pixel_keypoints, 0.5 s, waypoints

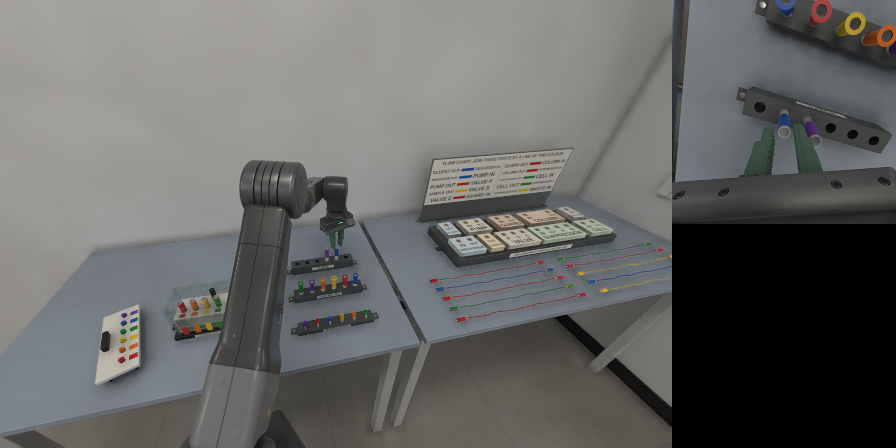R 2 73 931, 0 83 56, -82 32 -47, 21. Base. Camera 691, 0 -83 -56

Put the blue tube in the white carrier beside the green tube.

R500495514
